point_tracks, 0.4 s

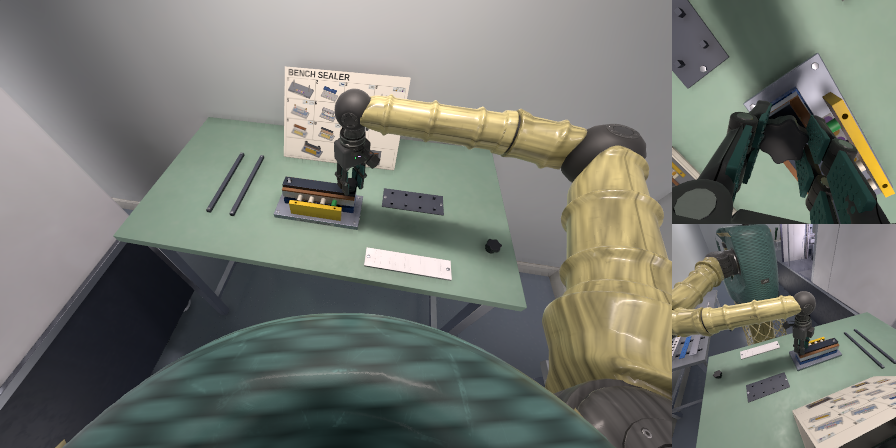R 42 -121 799, 1 58 82, -88 40 -27, 36. Base. Head -3 54. Camera 696, 0 -59 -81
0: (351.0, 148.8, 0.701)
1: (357.6, 178.2, 0.807)
2: (341.2, 185.0, 0.791)
base: (0.000, 0.000, 0.000)
head: (-0.055, 0.940)

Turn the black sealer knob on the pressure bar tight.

0: (350.9, 148.8, 0.701)
1: (358.3, 183.2, 0.795)
2: (340.9, 180.5, 0.802)
